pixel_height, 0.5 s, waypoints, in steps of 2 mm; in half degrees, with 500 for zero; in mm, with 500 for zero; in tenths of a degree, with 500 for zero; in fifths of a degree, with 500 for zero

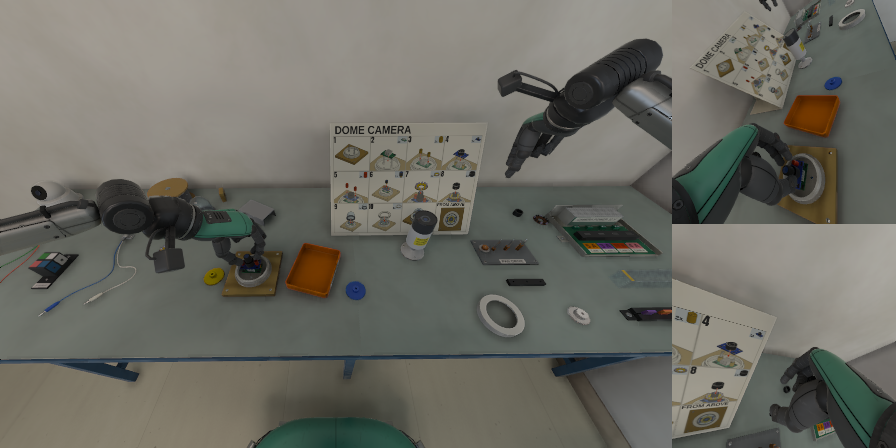R 387 276 431, 0 100 1, 49 -1 87, 20, tips 14 23 125, 15 70 126, 6 44 74, -10 41 66, -21 39 59. L -189 396 273, -1 100 1, -79 0 -62, 21, tips 16 -29 124, 23 -65 125, 6 -65 125, -10 -41 66, -21 -40 58. Base. Head 0 32. Camera 1179, 0 74 68, 100 0 0

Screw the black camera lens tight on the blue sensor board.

R510164451500500500499t500500500i500500500m500500499r500500500l499500499 L247255391501398498501t499499500i501501500m500500500r500500500l500501501 B500500500
